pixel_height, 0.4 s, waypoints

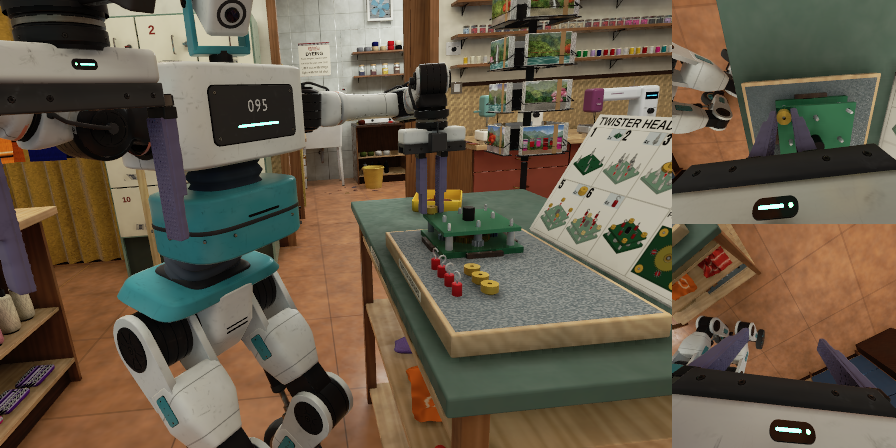R -208 115 361, 0 100 0, -57 0 -82, 128. L 190 232 897, 0 100 0, 99 0 15, 25. Base. Camera 333, -2 28 96, 100 6 0

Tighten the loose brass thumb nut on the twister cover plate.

R108247219 L430206101500500500516 B500500500
